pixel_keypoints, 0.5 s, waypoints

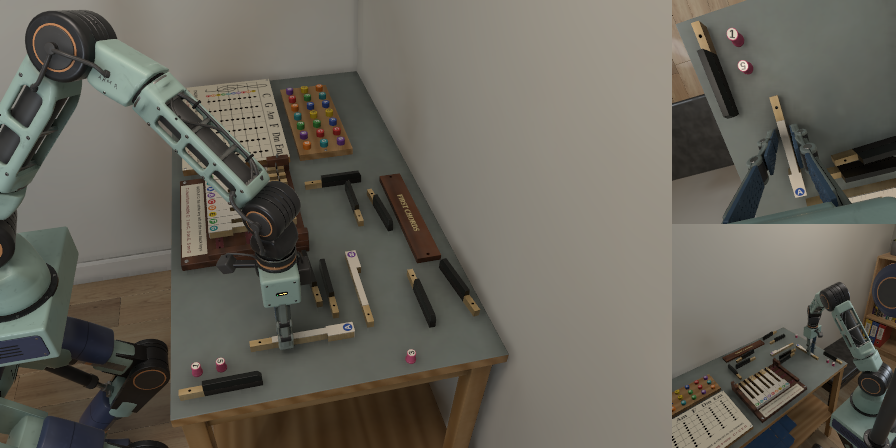R -92 191 1005, 1 75 66, -20 -65 74, 24. Base. Camera 839, -1 -75 -66

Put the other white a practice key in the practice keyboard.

R443590501448665510447652493 B500500500
